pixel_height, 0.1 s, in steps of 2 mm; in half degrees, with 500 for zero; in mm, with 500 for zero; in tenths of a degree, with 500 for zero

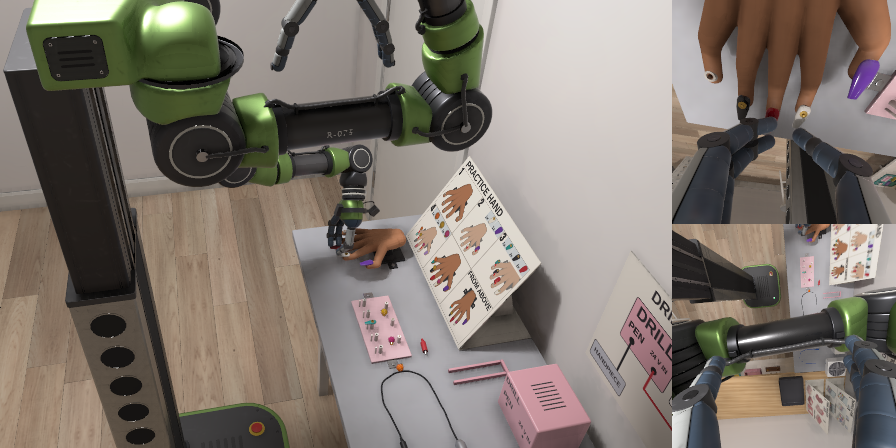R 10 392 806, 0 100 0, 98 0 22, 126, tips 0 -75 146, 12 74 147, -12 74 147. L 42 1160 1275, -26 96 -9, 34 0 -94, 17, tips 0 18 145, 12 -16 145, -12 -17 147. Base. Camera 2021, 2 65 76, 100 -3 0

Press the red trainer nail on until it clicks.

R334055814500500500500 L336248425500500500501t500500500i500499501m500501500 B500500500
